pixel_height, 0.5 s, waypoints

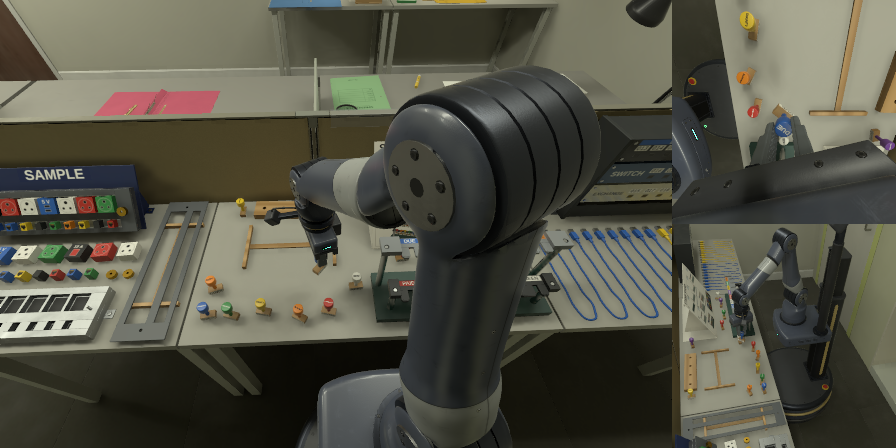R -36 562 379, 0 100 1, -33 -1 94, 22. Head -3 50. Camera 717, 0 77 64, 100 0 0

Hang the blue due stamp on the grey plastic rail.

R348254234500417499478 E499500
